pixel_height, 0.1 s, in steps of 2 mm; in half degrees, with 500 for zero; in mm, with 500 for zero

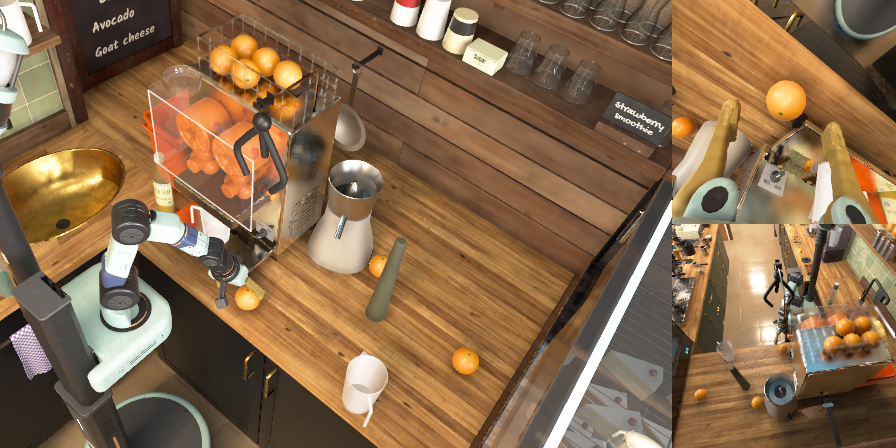R -79 1254 825, 27 94 22, -92 19 34, 100. Camera 2264, 10 76 65, 99 -13 0

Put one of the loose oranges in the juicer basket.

R240287503499492500500
